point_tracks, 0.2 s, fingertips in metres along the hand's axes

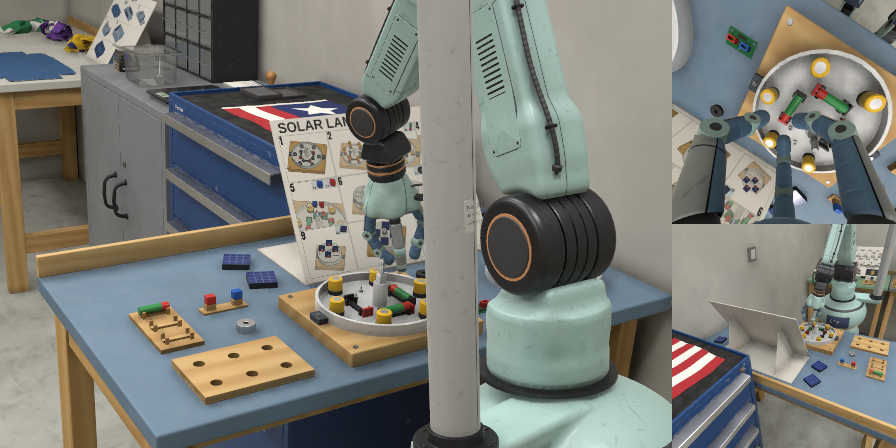R 104 55 1489, 16 88 45, -84 36 -41, 27, tips 0 -27 146, 17 9 146, -17 9 146. Base. Camera 655, 4 -94 -34
0: (388.9, 190.8, 1.435)
1: (410.7, 251.5, 1.498)
2: (387.1, 262.6, 1.479)
3 thumb: (0.000, -0.027, 0.146)
4 index: (0.017, 0.009, 0.146)
5 middle: (-0.017, 0.009, 0.146)
base: (0.000, 0.000, 0.000)

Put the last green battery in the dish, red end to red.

0: (380.0, 164.8, 1.411)
1: (403.8, 227.1, 1.475)
2: (377.4, 239.1, 1.454)
3 thumb: (0.000, -0.024, 0.147)
4 index: (0.020, 0.011, 0.146)
5 middle: (-0.021, 0.012, 0.147)
